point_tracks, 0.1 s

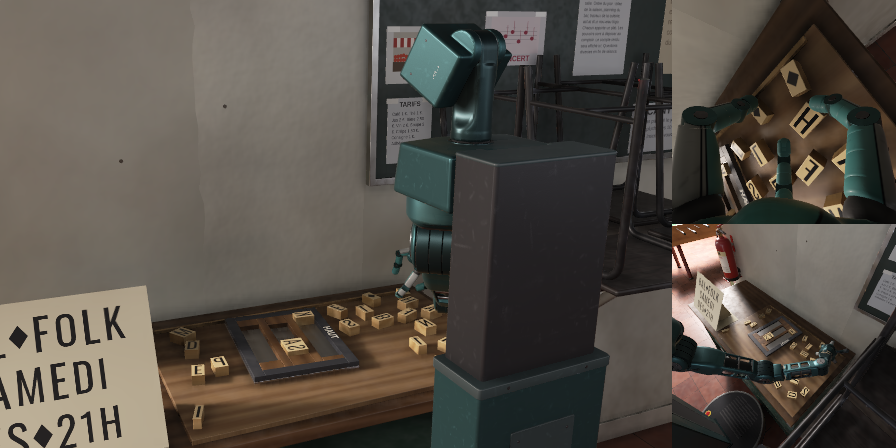R 185 157 1927, -41 63 66, 51 76 -40, 69, tips 0 -43 152, 37 21 152, -37 21 153. Base. Camera 765, 1 -96 -28
0: (426.7, 255.1, 1.847)
1: (395.4, 269.1, 1.945)
2: (413.9, 295.6, 1.909)
3: (0.000, -0.043, 0.152)
4: (0.037, 0.021, 0.152)
5: (-0.037, 0.021, 0.153)
base: (0.000, 0.000, 0.000)

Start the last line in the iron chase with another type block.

0: (426.6, 258.4, 1.848)
1: (395.2, 271.9, 1.946)
2: (413.6, 298.7, 1.910)
3: (0.000, -0.043, 0.153)
4: (0.037, 0.021, 0.153)
5: (-0.037, 0.022, 0.153)
